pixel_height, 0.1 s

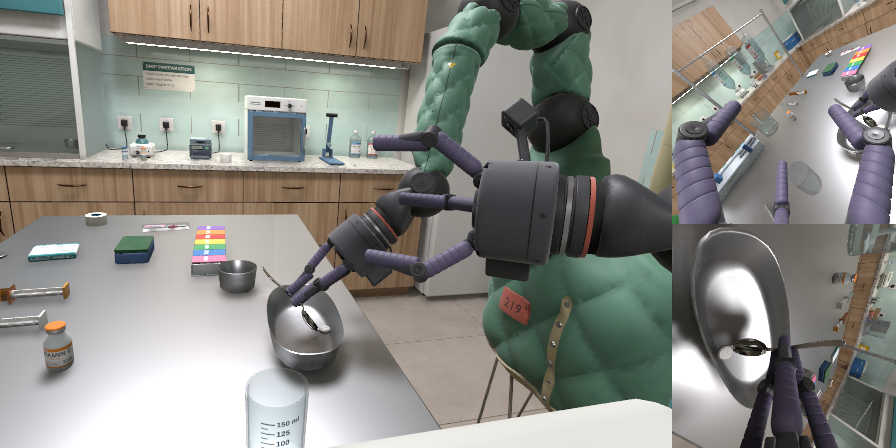R -40 277 573, -73 67 -16, -48 -66 -58, 11. L 48 82 386, -89 7 45, 45 14 88, 102. Camera 343, 2 27 96, 100 -6 0

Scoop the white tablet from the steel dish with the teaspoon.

R294296063493500499495 L380199260500500500500
